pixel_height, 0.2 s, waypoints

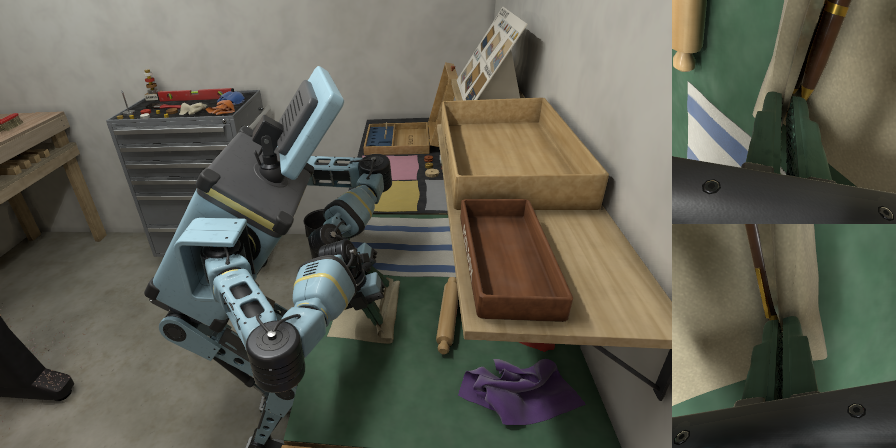R 38 799 850, 40 91 -6, 91 -40 -13, 2. L 66 798 987, 71 70 -10, -69 71 13, 6. Base. Camera 833, -4 52 86, 100 8 0

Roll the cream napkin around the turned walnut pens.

R376318034500500500498 L382283035500500500512
